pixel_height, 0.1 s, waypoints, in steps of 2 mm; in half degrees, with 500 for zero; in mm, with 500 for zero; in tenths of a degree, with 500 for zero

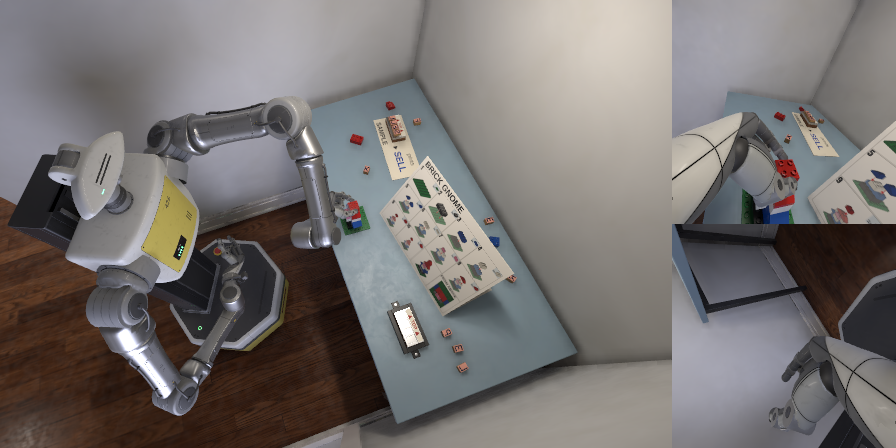R -488 1240 493, -48 -34 81, 25 83 50, 26, tips 14 21 134, 16 81 135, 7 47 80, -11 44 71. L 3 1059 538, 77 60 21, 28 -1 -96, 14, tips 15 -30 133, 16 -71 135, 7 -49 68, -11 -46 60. Base. Camera 1959, -5 91 41, 100 5 0

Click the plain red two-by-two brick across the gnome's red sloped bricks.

R224239359500500500501t500500500i500500500m500500500r500500500 L352204449500500501487t502476493i504523493m500501500r500500500 B500500500
